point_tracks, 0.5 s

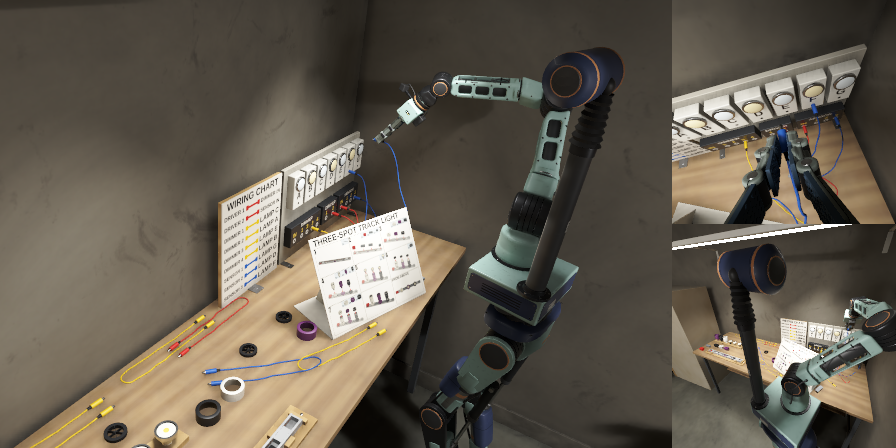R 162 -306 1848, -62 49 61, 49 -37 79, 10. Base. Camera 1036, 10 -87 -48
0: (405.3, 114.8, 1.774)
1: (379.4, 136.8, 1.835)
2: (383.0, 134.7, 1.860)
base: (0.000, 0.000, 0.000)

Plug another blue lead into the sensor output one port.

0: (409.0, 139.9, 1.890)
1: (385.1, 159.4, 1.957)
2: (387.4, 157.9, 1.973)
